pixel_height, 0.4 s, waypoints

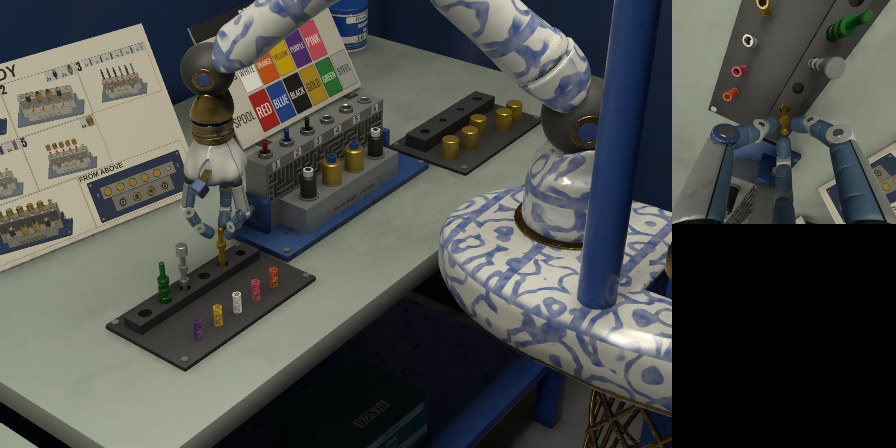R -177 848 1397, 1 100 0, -79 0 62, 18, tips 0 -17 146, 15 9 146, -15 8 146. Base. Camera 938, 0 52 86, 100 1 0

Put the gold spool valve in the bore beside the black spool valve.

R220227088499500500488t500507500i494496500m506497500 B500500500
